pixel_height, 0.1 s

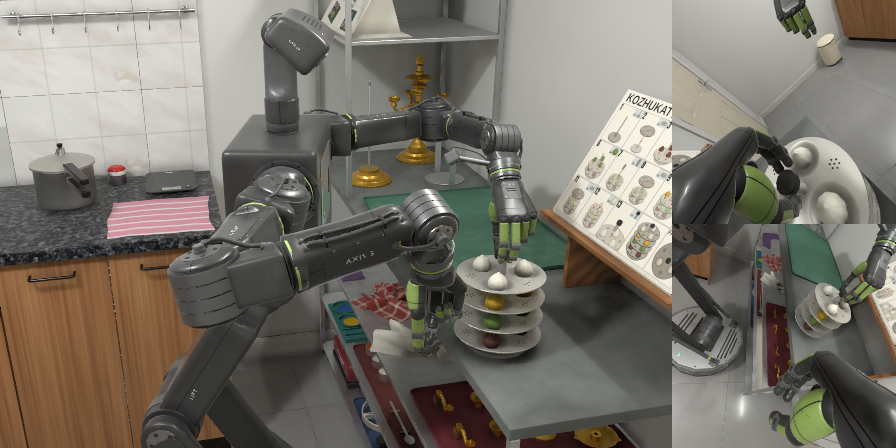R 120 577 975, -9 97 -21, 33 23 91, 18, tips 15 31 124, 23 63 126, 6 63 125, -10 40 66, -21 39 60. L 314 595 1328, 0 100 -3, -9 3 100, 33, tips 15 -21 124, 24 -70 125, 6 -69 125, -10 -40 64, -22 -39 57. Base. Camera 800, 0 37 93, 100 1 0

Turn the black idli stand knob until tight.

R421338223500500500499t500501500m500500500r500500500l500500500 L501251206499478500493t500496500i500503500m500505500r500500503l501501503 B500500500
